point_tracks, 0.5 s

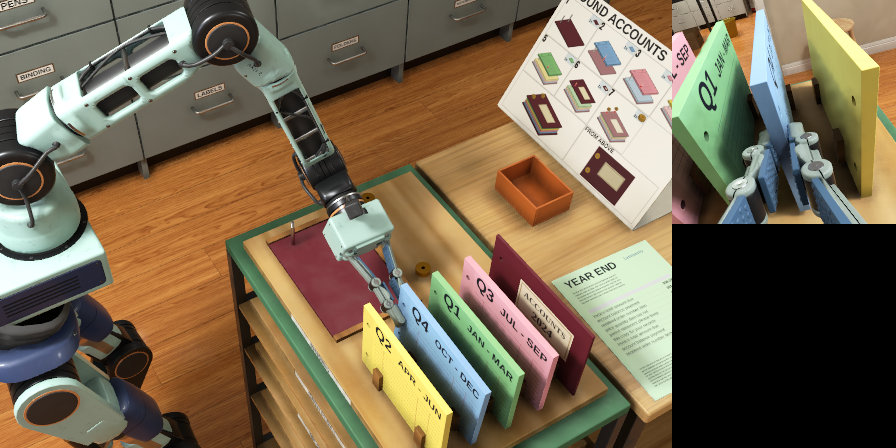R 106 139 1465, 46 85 -26, -86 36 -35, 11. Base. Camera 1285, 0 -68 -74
0: (366.2, 245.8, 1.496)
1: (409.3, 306.4, 1.470)
2: (393.3, 313.9, 1.459)
base: (0.000, 0.000, 0.000)

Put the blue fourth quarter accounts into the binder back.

0: (370.8, 193.6, 1.396)
1: (400.2, 264.1, 1.420)
2: (389.1, 269.0, 1.413)
